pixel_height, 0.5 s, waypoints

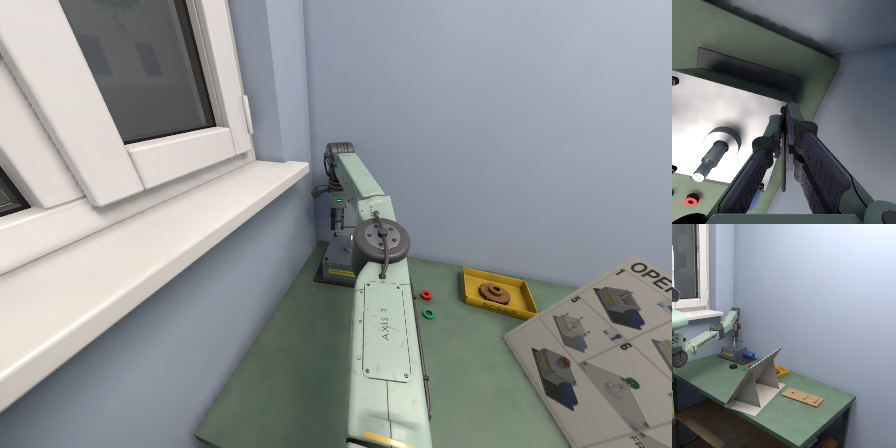R 5 415 676, -2 100 2, -6 -2 100, 4. Base. Camera 537, 0 51 86, 100 0 0

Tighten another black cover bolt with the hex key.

R337227118500500500496 B500500500
